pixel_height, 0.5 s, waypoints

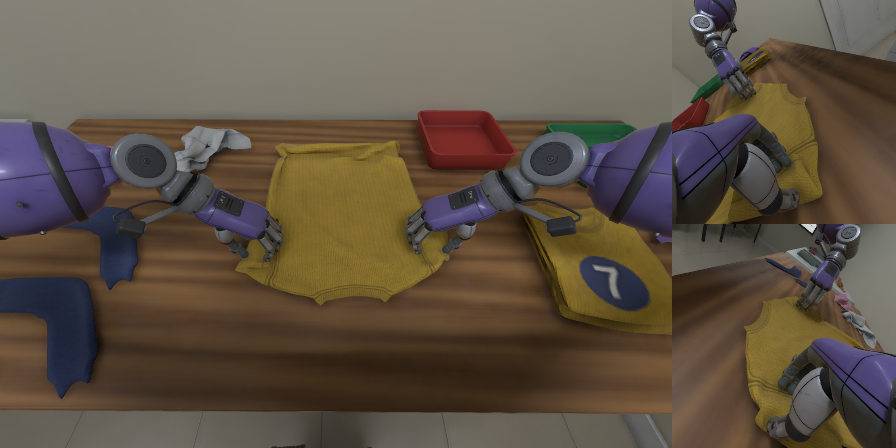R 184 414 271, 0 100 0, -100 0 8, 38, tips 15 20 124, 21 73 126, 4 73 126, -13 74 122. L -151 415 259, 0 100 0, -100 0 3, 28, tips 15 -26 124, 21 -68 125, 4 -69 125, -13 -69 121. Base. Head 0 52. Camera 435, 0 78 62, 100 0 0

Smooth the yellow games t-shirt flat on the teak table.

R431248017500500500501t500499500 L251252020500500500472t505458482i498527491m501516495r500509500 B500500500 E500500
